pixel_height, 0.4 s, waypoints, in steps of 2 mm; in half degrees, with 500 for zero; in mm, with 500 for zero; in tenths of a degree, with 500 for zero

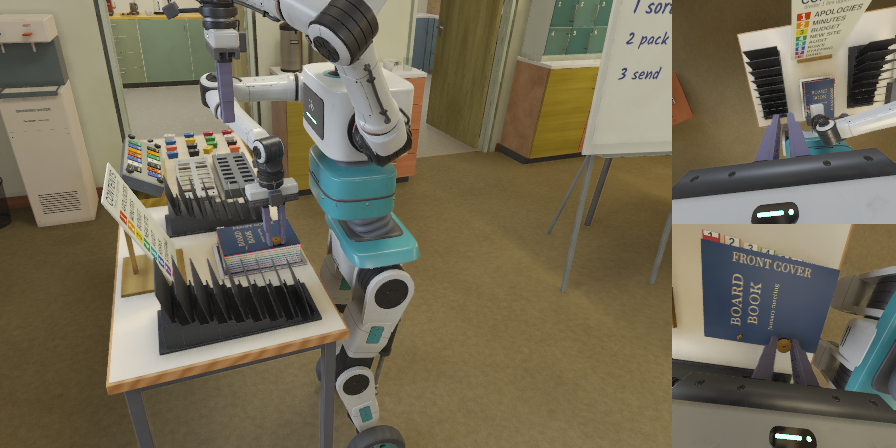R -147 659 1090, 3 100 1, 93 -3 37, 24. L -214 273 939, 0 100 0, -35 0 94, 14. Base. Camera 1540, 1 49 87, 100 -3 0

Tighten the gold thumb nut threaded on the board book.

R275238441503590500476 L227114634500500500500 B500500500
